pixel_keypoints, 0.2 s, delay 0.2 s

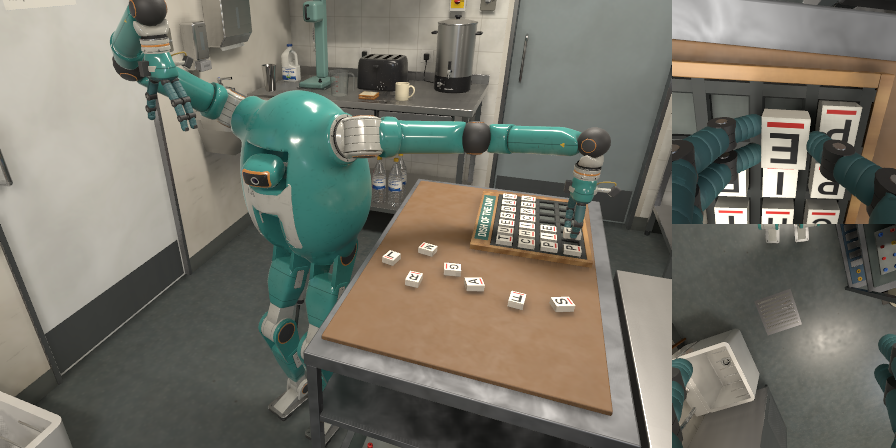R -386 -245 1105, 2 88 47, 78 27 -56, 126, tips 0 -75 146, 12 74 147, -12 74 147. L 620 14 1246, 2 89 45, -34 43 -84, 28, tips 0 24 146, 12 -22 147, -12 -22 147. Base. Camera 679, -2 -88 -47

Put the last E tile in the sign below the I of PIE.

R324261500 L744450506735518511734509500t500496499i500503499m500503499
